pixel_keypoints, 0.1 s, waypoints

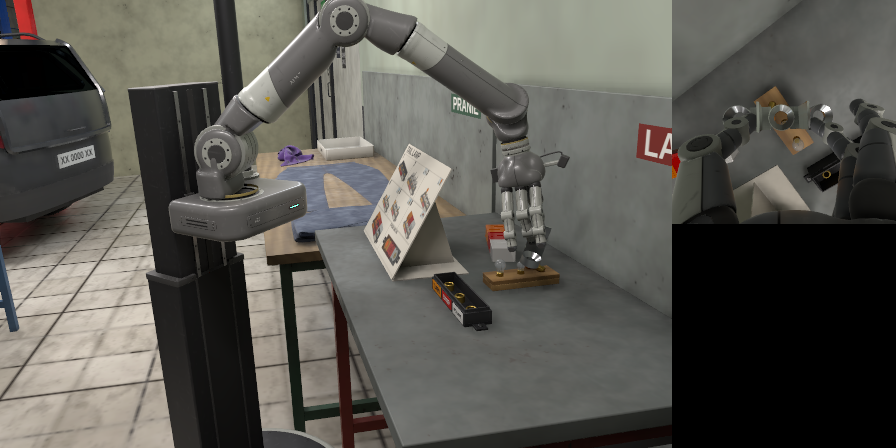R 446 10 1314, 27 95 16, -48 27 -83, 67, tips 0 -47 176, 30 94 176, 0 43 178, -30 94 176. Base. Camera 533, -6 -96 -28

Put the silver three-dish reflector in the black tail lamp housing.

R654437482679503474678516477t500515498i500501500m500478496r500501500 B500500500
